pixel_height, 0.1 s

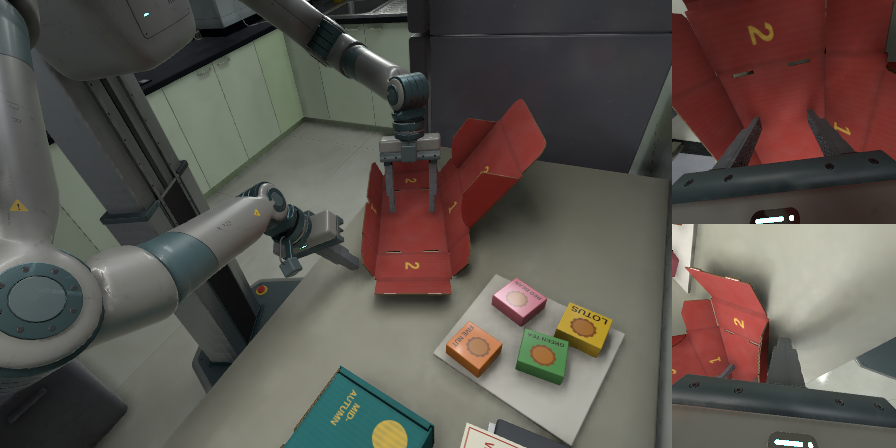R -67 561 528, 46 85 26, -89 43 17, 0. L 81 568 692, -5 97 -26, 98 0 -19, 80. Base. Camera 585, -12 65 76, 98 18 0

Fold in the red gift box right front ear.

R356262027501499501500 L409210000501500500500 B500500500
